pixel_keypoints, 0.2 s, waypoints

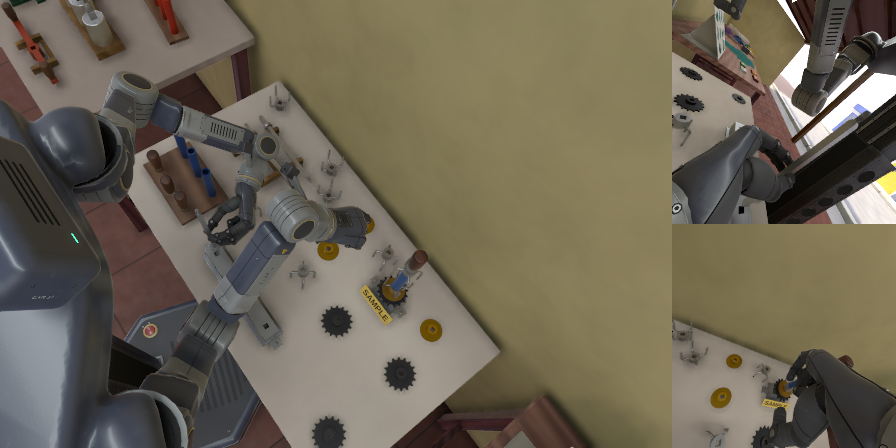R 9 22 1007, -10 38 92, 94 -27 22, 25, tips 16 19 106, 17 74 107, 6 44 74, -10 40 66, -21 39 60. L -277 21 1083, -81 58 -14, -59 -77 25, 5, tips 15 -37 124, 23 -57 126, 6 -58 125, -10 -43 56, -21 -40 54. Base. Camera 1946, 10 -38 -92

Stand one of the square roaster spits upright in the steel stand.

R510479500494518501512511499t500500500i500500500m500500500r500500499l500500500 L419466507375508502378517504t503484494i498509497m500507497r500500500l500500500 B500500500
